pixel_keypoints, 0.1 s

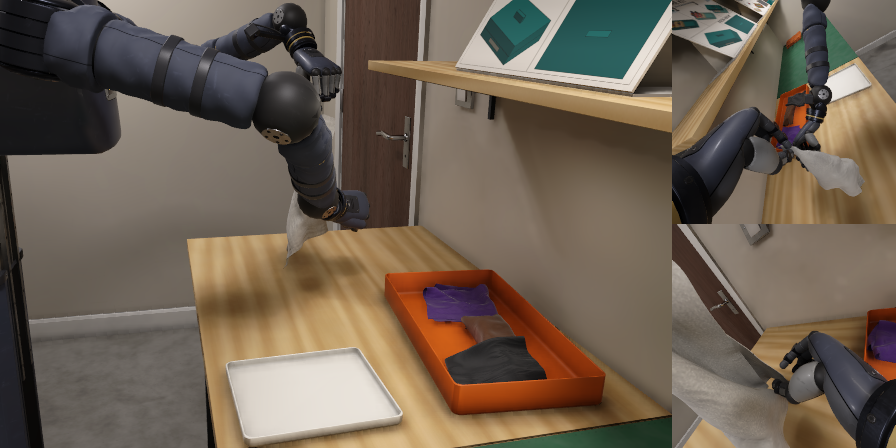R 4 -27 1377, -31 21 93, 94 -8 33, 9, tips 15 30 124, 15 64 125, 7 43 74, -10 40 66, -21 39 59. L -42 -225 1332, 6 98 17, -55 -11 83, 0, tips 16 -40 123, 18 -54 124, 7 -45 63, -10 -43 56, -22 -42 51. Base. Camera 520, 2 -96 -28

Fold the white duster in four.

R520458500494480499508478501t500500500i500501500m500499499r500500500l499500500 L475242500475333502482333498t501483493i501515494m500500500r500500500l500500500 B500500500
